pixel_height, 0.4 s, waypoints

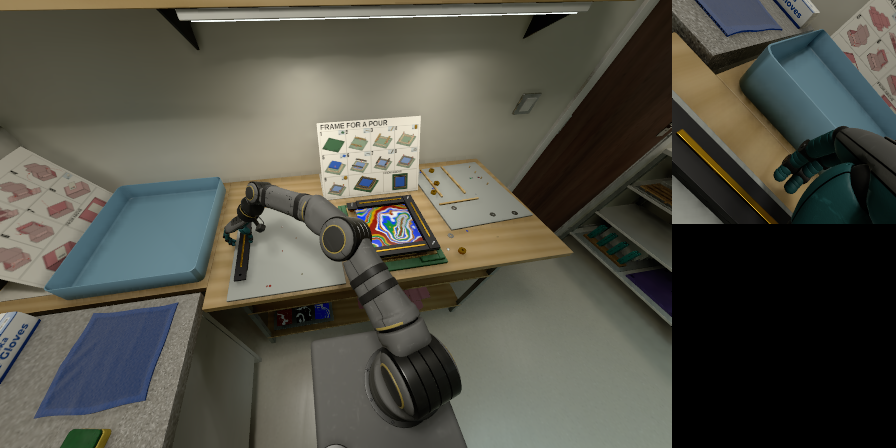R -318 607 456, 0 100 0, -99 0 -16, 43, tips 13 12 105, 18 67 105, 4 67 105. Base. Head -9 49. Camera 653, 0 75 66, 100 0 0

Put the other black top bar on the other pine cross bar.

R242245023500500499501t500500500i500500500m500500500 B500500500 E500499
